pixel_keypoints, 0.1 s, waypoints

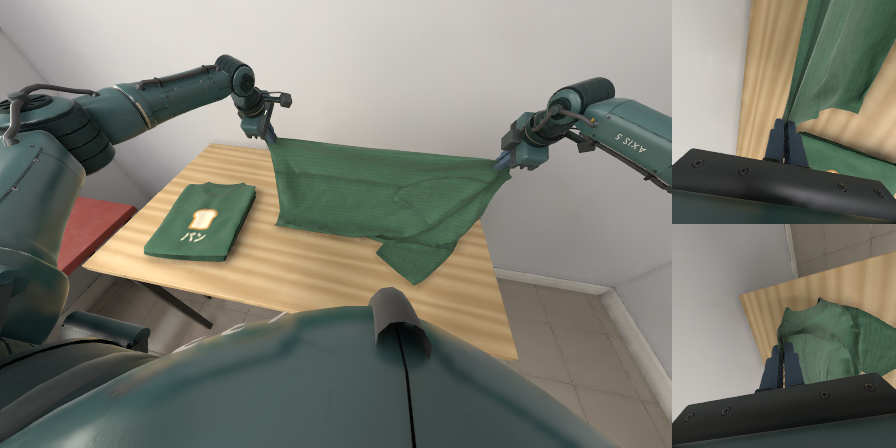R 425 -157 578, 9 23 97, -17 96 -21, 5. L -190 -256 664, 9 23 97, -17 96 -21, 4. Base. Head 12 50. Camera 624, 0 -64 -77

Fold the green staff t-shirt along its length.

R694368527660400523660417521 L420327522436374519437368517 B500500500 E499499
